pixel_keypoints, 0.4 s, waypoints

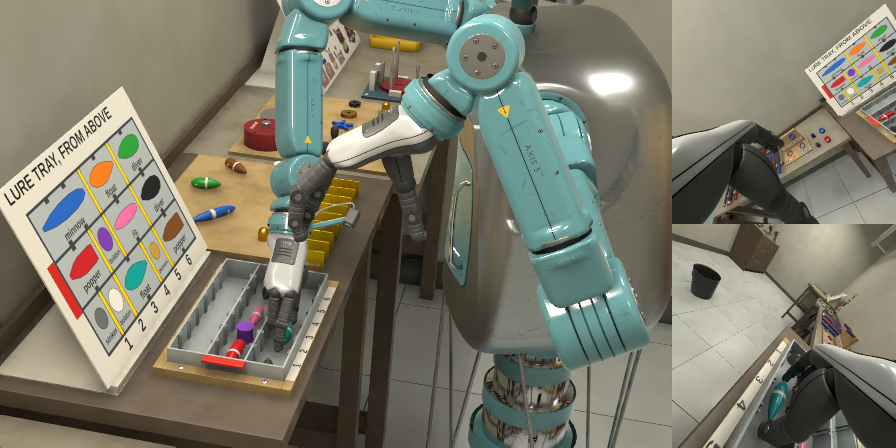R -73 154 1639, -6 90 43, -21 41 -89, 42, tips 15 8 124, 15 85 126, 6 44 72. L 24 3 1130, -5 89 45, 100 5 2, 96, tips 15 12 123, 21 -106 124, 4 -106 125. Base. Camera 900, 5 -89 -45

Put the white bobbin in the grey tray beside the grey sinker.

R452509498453607495446631502t500511500i500491499m500500502 B500500500
